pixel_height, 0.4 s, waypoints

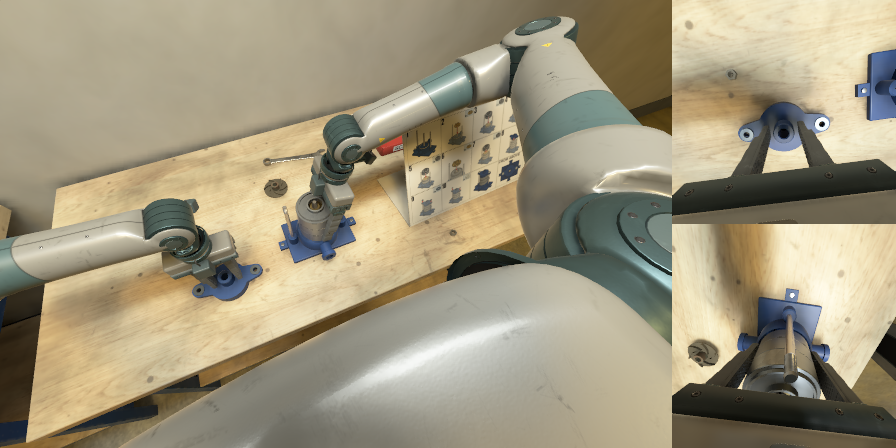R -41 616 369, -23 97 -9, 37 0 -93, 95. L -269 651 224, 0 100 0, 92 0 38, 50. Base. Head -28 60. Camera 689, 0 87 50, 100 0 0

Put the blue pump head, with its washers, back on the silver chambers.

R318220069501500500517 L225277039500500500460 B500500500 E500500
